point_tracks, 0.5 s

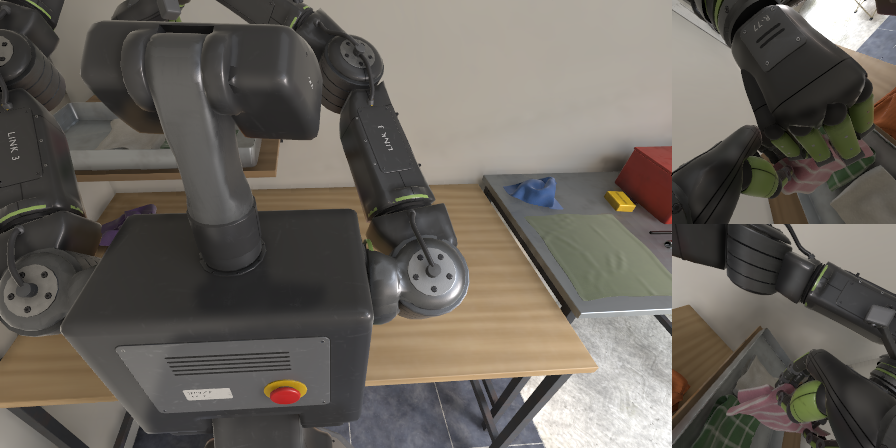R -350 -295 671, -17 50 85, -98 -4 -17, 0, tips 15 47 121, 22 60 125, 4 59 124, -12 56 122, -27 57 109. L -359 -361 742, -17 57 80, -98 -5 -17, 0, tips 17 -47 121, 21 -61 125, 4 -60 125, -13 -55 122, -27 -57 110. Base. Camera 777, 1 -76 -65
0: (127.2, -0.8, 0.570)
1: (153.8, 65.9, 0.673)
2: (142.3, 64.7, 0.670)
3: (0.015, 0.047, 0.121)
4: (0.022, 0.060, 0.125)
5: (0.004, 0.059, 0.124)
6: (-0.012, 0.056, 0.122)
7: (-0.027, 0.057, 0.109)
10: (146.8, -15.6, 0.646)
11: (156.3, 47.9, 0.741)
12: (166.6, 49.2, 0.744)
13: (0.017, -0.047, 0.121)
14: (0.021, -0.061, 0.125)
15: (0.004, -0.060, 0.125)
16: (-0.013, -0.055, 0.122)
17: (-0.027, -0.057, 0.110)
base: (0.000, 0.000, 0.000)

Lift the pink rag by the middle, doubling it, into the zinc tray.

0: (128.3, -1.4, 0.568)
1: (154.7, 65.4, 0.672)
2: (143.2, 64.2, 0.669)
3: (0.019, 0.067, 0.110)
4: (0.020, 0.042, 0.118)
5: (0.005, 0.053, 0.121)
6: (-0.012, 0.055, 0.122)
7: (-0.027, 0.058, 0.109)
10: (148.2, -15.9, 0.646)
11: (157.4, 47.6, 0.740)
12: (167.7, 48.9, 0.744)
13: (0.019, -0.066, 0.112)
14: (0.020, -0.044, 0.118)
15: (0.005, -0.053, 0.122)
16: (-0.013, -0.056, 0.122)
base: (0.020, 0.031, 0.000)
